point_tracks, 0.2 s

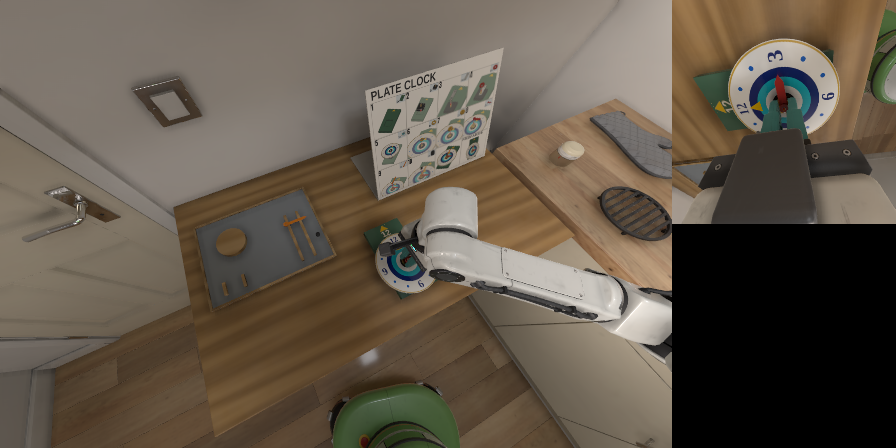R 181 86 556, 0 44 90, 44 81 -40, 13. Base. Head -10 64. Camera 597, 0 -44 -90
0: (425.2, 239.5, 0.449)
1: (404.2, 251.8, 0.563)
2: (411.7, 263.3, 0.550)
base: (0.000, 0.000, 0.000)
head: (-0.175, 1.119)

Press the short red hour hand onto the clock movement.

0: (425.0, 239.7, 0.450)
1: (402.5, 249.4, 0.567)
2: (413.3, 266.1, 0.548)
